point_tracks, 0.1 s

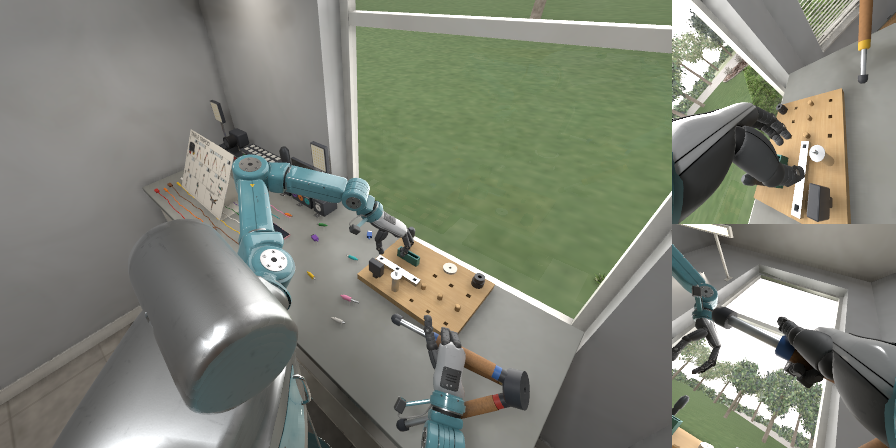R 247 234 704, 26 -45 85, 11 -87 -49, 0, tips 66 95 79, 22 35 69, 5 35 57. L 168 80 934, 7 76 65, -99 -1 11, 46, tips 15 -17 124, 23 -77 125, 6 -77 125. Base. Camera 863, -6 -76 -65
0: (447.0, 372.2, 0.601)
1: (443.5, 329.8, 0.709)
2: (446.0, 323.5, 0.699)
3: (0.066, 0.095, 0.079)
4: (0.022, 0.035, 0.069)
5: (0.005, 0.035, 0.057)
10: (393.3, 219.0, 0.856)
11: (380.0, 249.7, 0.938)
12: (402.3, 250.0, 0.930)
13: (0.015, -0.017, 0.124)
14: (0.023, -0.077, 0.125)
15: (0.006, -0.077, 0.125)
base: (0.000, 0.000, 0.000)

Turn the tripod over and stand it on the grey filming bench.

0: (439.5, 366.5, 0.609)
1: (439.3, 328.9, 0.718)
2: (439.7, 321.8, 0.710)
3: (0.065, 0.095, 0.080)
4: (0.022, 0.036, 0.061)
5: (0.005, 0.041, 0.054)
10: (393.2, 219.0, 0.856)
11: (379.9, 249.6, 0.938)
12: (402.3, 250.0, 0.930)
13: (0.015, -0.016, 0.124)
